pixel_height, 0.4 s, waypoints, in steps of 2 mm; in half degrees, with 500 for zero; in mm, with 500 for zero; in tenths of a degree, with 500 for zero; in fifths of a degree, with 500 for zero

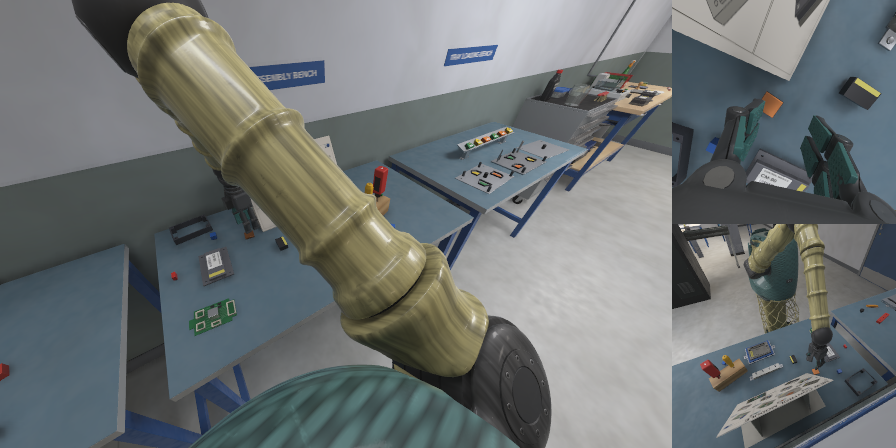R -334 573 643, 0 100 0, 68 0 -73, 60. Base. Head -43 42. Camera 1514, 0 67 74, 100 0 0

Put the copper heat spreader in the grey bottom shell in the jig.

R246227446500536500500 B500500500 E501500
